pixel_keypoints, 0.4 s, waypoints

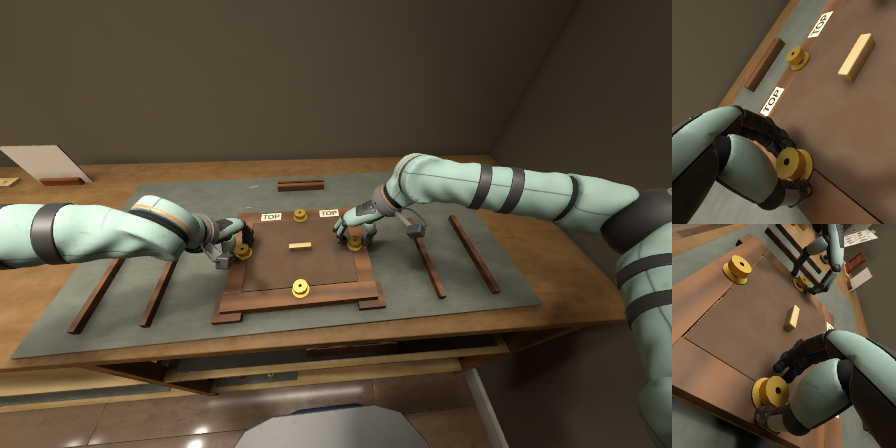R 42 38 511, -2 66 75, -99 -10 6, 37, tips 13 15 104, 21 64 105, 5 64 105. L -206 59 490, -2 68 74, -21 72 -66, 32, tips 13 -17 104, 20 -62 105, 5 -62 105. Base. Camera 461, 2 -66 -75

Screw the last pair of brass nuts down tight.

R522466499532525500504521500t500499500i501500500m500500500 L386479499411547513402527491t500500500i500500500m500500500 B500500500
